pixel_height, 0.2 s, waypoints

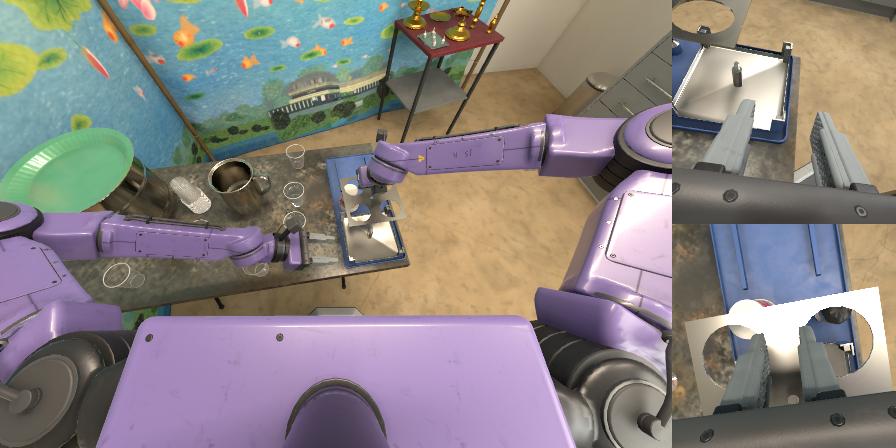R 96 534 399, -7 91 42, 99 0 16, 27. L -16 559 203, 86 50 14, 16 0 -99, 50. Base. Head 0 63. Camera 697, 0 89 45, 100 0 0

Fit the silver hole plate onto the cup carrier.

R370203132499500500490 L329249138 B500500500
